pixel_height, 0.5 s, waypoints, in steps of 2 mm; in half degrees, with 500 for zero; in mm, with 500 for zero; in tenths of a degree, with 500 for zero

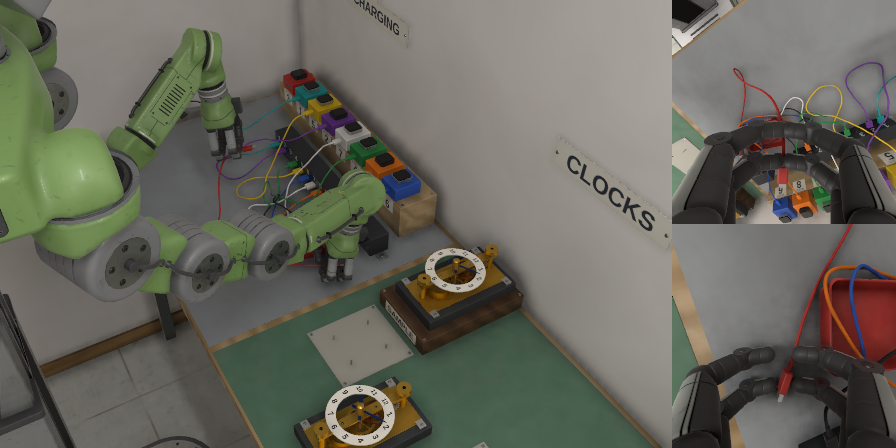R -26 1161 1118, -28 95 10, -25 -17 95, 16, tips 18 -16 130, 18 16 130, -18 16 130, -18 -16 130. L -231 960 1271, 14 99 0, 0 0 100, 0, tips 19 4 131, 18 -4 131, -18 -7 130, -18 7 130. Base. Camera 1966, 0 68 74, 100 1 0

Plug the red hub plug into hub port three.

R326268403500500500490t500505500i500495500m500496500r500505500 L231153503500500500501t500477479i500535464m500532469r500469470 B500500500
